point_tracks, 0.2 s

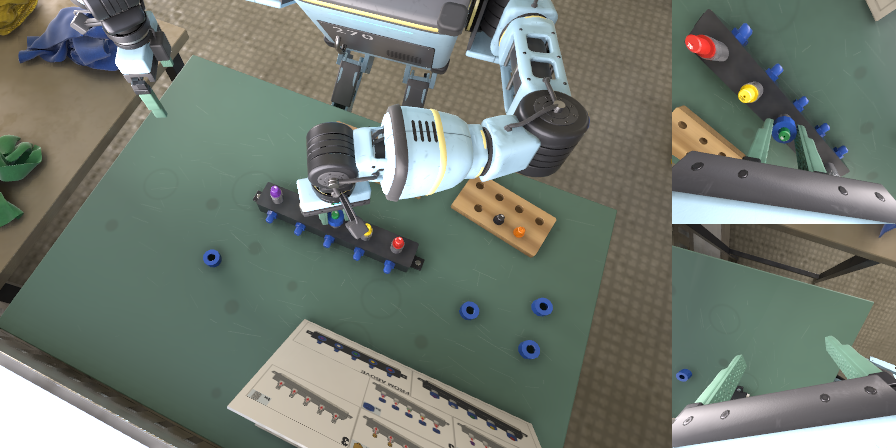R -328 -263 792, 2 37 93, -5 -93 37, 110. L -1 -16 765, 2 37 93, -98 20 -6, 31. Base. Camera 1628, -1 -37 -93
0: (132.5, 34.7, 0.681)
1: (158.3, 113.0, 0.768)
2: (165.4, 57.6, 0.816)
10: (332.6, 184.6, 0.654)
11: (320.9, 217.1, 0.764)
12: (347.9, 211.6, 0.767)
base: (0.000, 0.000, 0.000)

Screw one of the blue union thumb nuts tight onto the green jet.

0: (132.3, 34.5, 0.680)
1: (158.2, 112.8, 0.768)
2: (165.3, 57.5, 0.816)
10: (332.0, 184.6, 0.654)
11: (322.8, 212.2, 0.767)
12: (344.9, 216.4, 0.763)
